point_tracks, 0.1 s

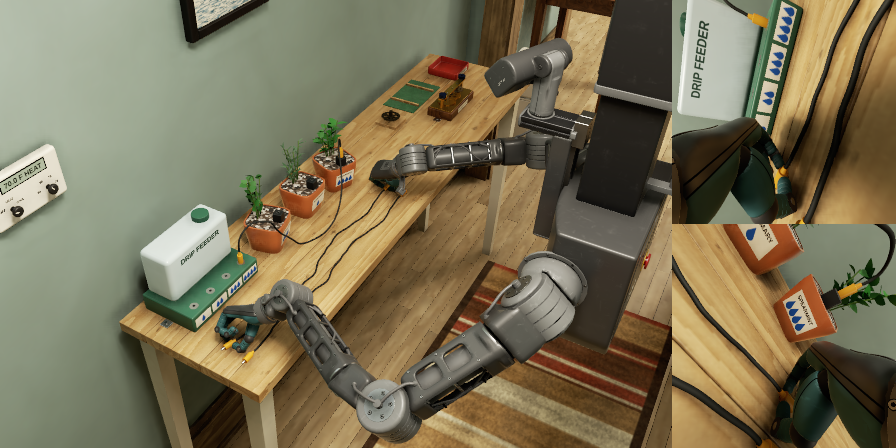R 153 -106 2107, 21 46 86, -85 -35 39, 4, tips 17 33 106, 18 60 108, 7 43 74, -10 40 66. L -248 283 1630, -45 88 18, 70 47 -54, 4, tips 17 -33 106, 18 -60 108, 6 -43 74, -10 -40 66. Base. Camera 1239, -2 -78 -63
0: (380.0, 166.5, 2.003)
1: (389.8, 188.9, 2.102)
2: (382.7, 186.3, 2.111)
3: (0.017, 0.033, 0.106)
4: (0.018, 0.060, 0.108)
5: (0.007, 0.043, 0.074)
6: (-0.010, 0.040, 0.066)
10: (249.7, 301.4, 1.608)
11: (230.7, 348.7, 1.624)
12: (224.4, 342.9, 1.637)
13: (0.017, -0.033, 0.106)
14: (0.018, -0.060, 0.108)
15: (0.006, -0.043, 0.074)
16: (-0.010, -0.040, 0.066)
base: (0.000, 0.000, 0.000)

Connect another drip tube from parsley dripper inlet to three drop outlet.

0: (380.3, 167.1, 2.004)
1: (389.7, 189.3, 2.104)
2: (383.5, 187.0, 2.112)
3: (0.017, 0.034, 0.106)
4: (0.018, 0.056, 0.108)
5: (0.007, 0.043, 0.073)
6: (-0.010, 0.040, 0.065)
10: (250.3, 302.1, 1.609)
11: (230.9, 349.2, 1.625)
12: (225.4, 344.1, 1.637)
13: (0.018, -0.035, 0.105)
14: (0.018, -0.058, 0.107)
